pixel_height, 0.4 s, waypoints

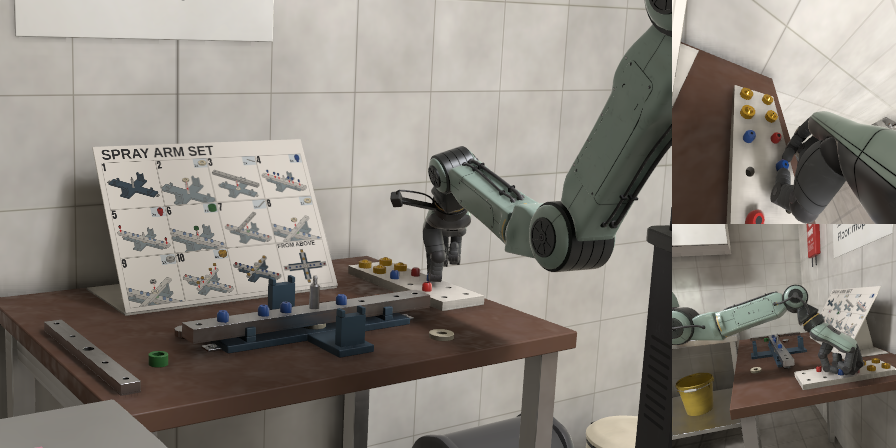R 202 470 1874, 0 100 -1, 7 0 100, 3, tips 22 39 128, 25 70 130, 8 52 78, -13 49 70. Base. Camera 487, 1 19 98, 100 -3 0

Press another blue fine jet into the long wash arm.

R431268044500500500497t501509496i501491496m500501498r500503497
